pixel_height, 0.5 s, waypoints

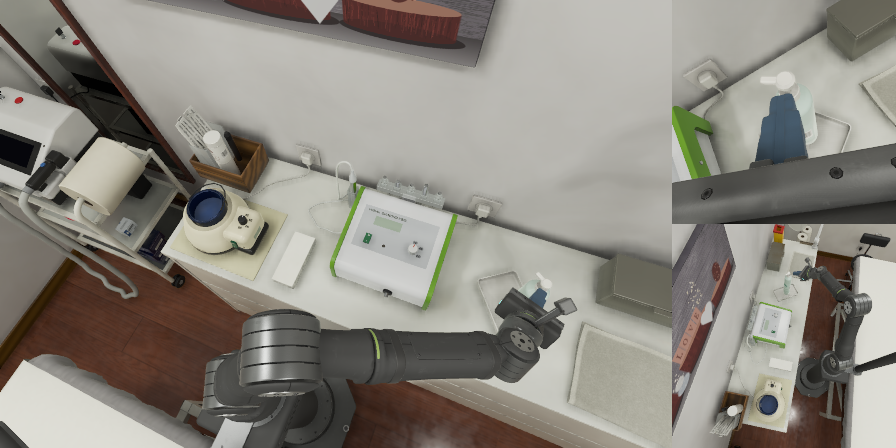R 364 828 232, 57 55 61, 73 0 -68, 0. Camera 1114, -8 89 45, 100 9 0

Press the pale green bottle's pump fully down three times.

R541292288500500500501
